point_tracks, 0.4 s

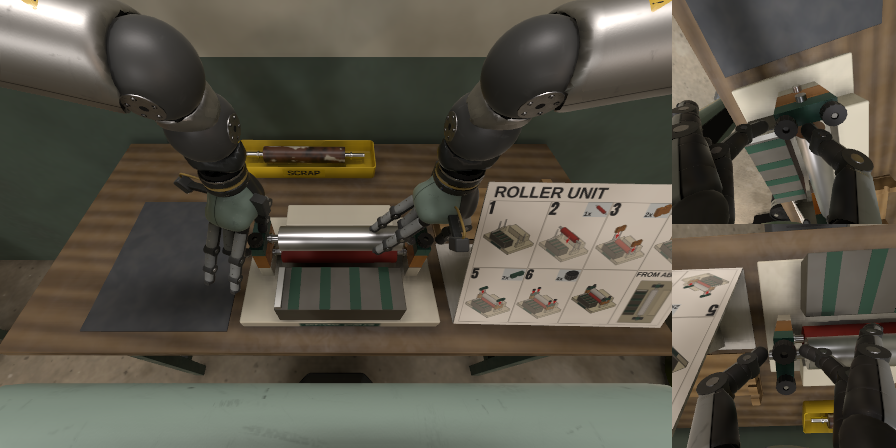R 163 25 497, 0 58 82, -100 2 -1, 36, tips 0 -28 145, 23 90 139, 0 25 146, -23 91 138. L -147 26 493, -1 57 82, 37 -76 53, 37, tips 0 29 144, 23 -95 136, 0 -26 146, -23 -92 137. Base. Head 0 55. Camera 558, 0 -57 -82
0: (447.1, 192.5, 0.399)
1: (440.6, 236.5, 0.497)
2: (409.9, 237.3, 0.496)
3: (0.000, -0.028, 0.145)
4: (0.023, 0.090, 0.139)
5: (0.000, 0.025, 0.146)
6: (-0.023, 0.091, 0.138)
10: (232.8, 193.6, 0.395)
11: (261.0, 225.6, 0.509)
12: (244.0, 250.7, 0.478)
13: (0.000, 0.029, 0.144)
14: (0.023, -0.095, 0.136)
15: (0.000, -0.026, 0.146)
16: (-0.023, -0.092, 0.137)
base: (0.000, 0.000, 0.000)
head: (0.000, 0.959)

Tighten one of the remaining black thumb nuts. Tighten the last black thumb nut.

0: (447.5, 192.9, 0.398)
1: (432.5, 227.1, 0.509)
2: (418.0, 248.0, 0.484)
4: (0.023, 0.101, 0.130)
5: (0.000, 0.026, 0.146)
6: (-0.023, 0.102, 0.130)
10: (233.1, 193.6, 0.396)
11: (248.1, 226.4, 0.508)
12: (258.5, 249.8, 0.480)
13: (0.000, 0.028, 0.145)
14: (0.023, -0.102, 0.130)
15: (0.000, -0.026, 0.147)
16: (-0.023, -0.102, 0.129)
